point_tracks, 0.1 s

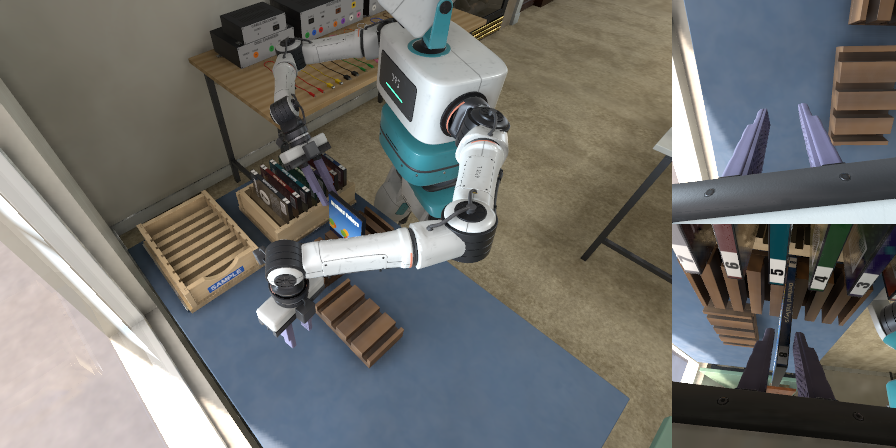R -18 -71 1053, 45 86 23, 76 -50 41, 25. L -79 229 807, 1 64 77, 65 -59 49, 38. Base. Camera 1693, -1 -64 -77
0: (308.2, 158.0, 1.026)
1: (322.1, 201.2, 1.044)
2: (334.6, 193.5, 1.062)
10: (292.2, 304.0, 0.716)
11: (306.9, 321.5, 0.822)
12: (287.8, 341.5, 0.793)
base: (0.000, 0.000, 0.000)

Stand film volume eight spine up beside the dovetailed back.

0: (313.3, 167.6, 1.032)
1: (327.0, 210.5, 1.050)
2: (339.4, 202.7, 1.068)
